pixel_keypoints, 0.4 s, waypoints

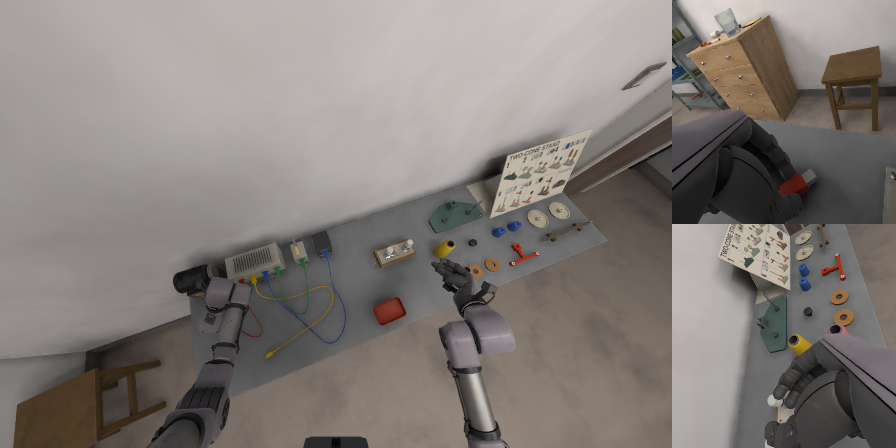R 307 120 664, -53 -48 70, 80 -3 60, 22, tips 15 28 124, 22 66 125, 5 65 125, -11 40 66, -27 38 59. L -461 356 850, -19 33 92, 40 -83 38, 12, tips 15 -32 123, 22 -60 124, 5 -58 124, -11 -40 65, -27 -38 58. Base. Head 0 65. Camera 938, 0 -42 -91

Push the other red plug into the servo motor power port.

R641600500599560504604557496t500499500i500500500m500500500r500500500l500500499 L358644429374633439370640446t503474490i499514495m500513493r500500496l500500496 B500500500 E500500
